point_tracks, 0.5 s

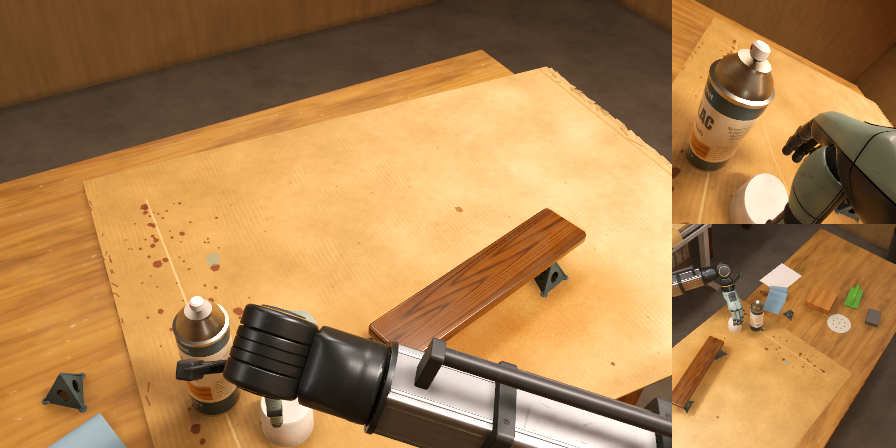R -66 186 843, 0 73 68, 5 -68 73, 83, tips 14 -2 124, 21 96 125, 4 95 125, -13 96 122. Camera 807, 0 -73 -68
0: (273.3, 313.8, 0.761)
1: (274.6, 417.0, 0.805)
2: (283.9, 344.4, 0.880)
3: (0.014, -0.002, 0.124)
4: (0.021, 0.096, 0.125)
5: (0.004, 0.095, 0.125)
6: (-0.013, 0.096, 0.122)

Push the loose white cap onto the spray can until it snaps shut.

0: (275.9, 335.6, 0.786)
1: (277.7, 431.0, 0.834)
2: (285.6, 365.4, 0.902)
3: (0.015, 0.004, 0.124)
4: (0.021, 0.091, 0.125)
5: (0.004, 0.090, 0.125)
6: (-0.013, 0.092, 0.122)
